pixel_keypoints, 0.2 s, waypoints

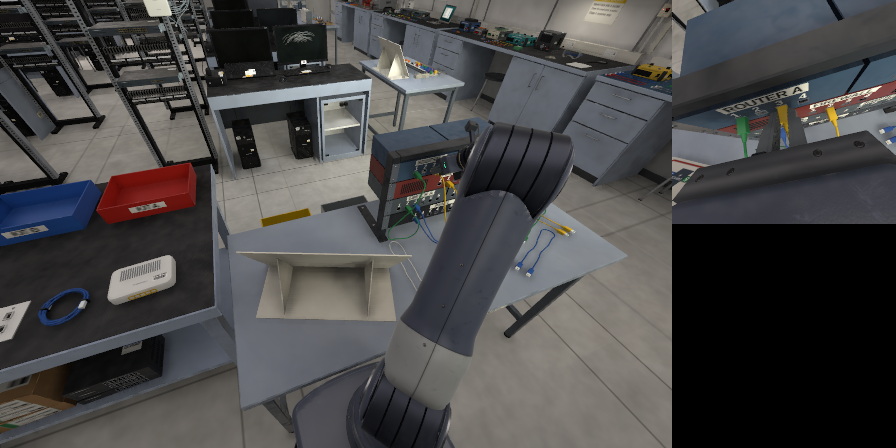R 317 -167 804, -23 2 97, 94 -24 23, 13. Base. Head -20 45. Camera 753, 0 -71 -71

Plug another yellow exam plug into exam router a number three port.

R628403498594421496607417500 B500501500 E501500
